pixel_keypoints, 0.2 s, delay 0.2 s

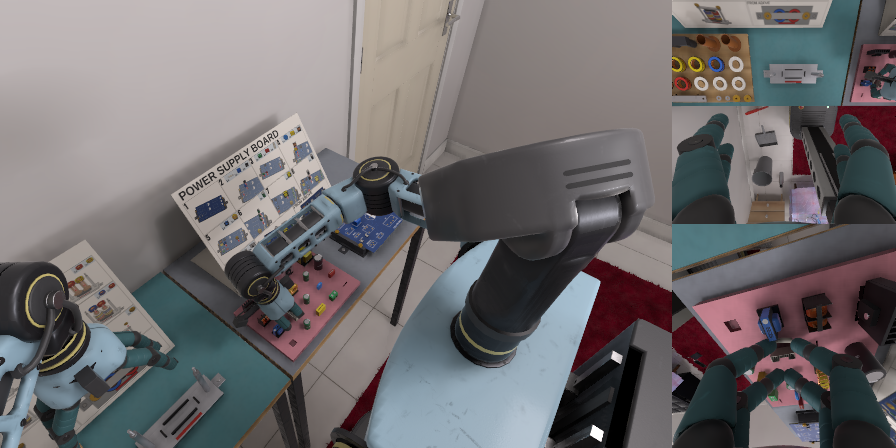R -110 204 863, 22 51 83, -63 -57 52, 14, tips 18 -15 131, 19 15 131, -19 6 129, -19 -6 129. L -278 215 471, -1 68 73, 61 -57 54, 112, tips 19 66 131, 19 -66 131, -19 -66 131, -19 66 131. Base. Camera 814, 2 -68 -73

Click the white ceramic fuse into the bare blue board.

R432597487454630492449620484t500507498i500488496m500495498r500505498 L232691500 B500500500
